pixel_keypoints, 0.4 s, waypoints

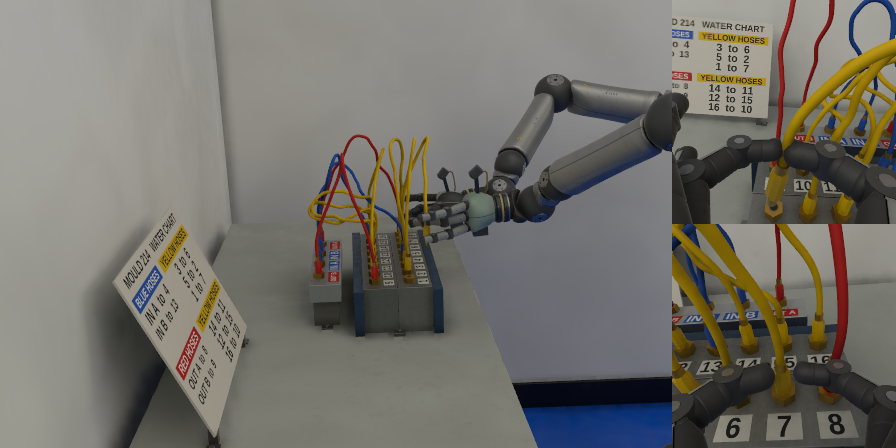R 166 -10 1930, -96 27 8, 0 -30 95, 12, tips 0 -16 129, 23 100 131, 0 14 131, -23 100 131. L 177 -14 1651, -99 12 5, 2 -30 95, 0, tips 0 9 127, 23 -78 145, 0 -8 130, -23 -78 145. Base. Camera 726, -5 -95 -30

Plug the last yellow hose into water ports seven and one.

R627434497585474492582467496t500498500i500502499m500503500r500501499 L640479501581487501582491501t500485490i500500500m500526479r500500500 B500500500
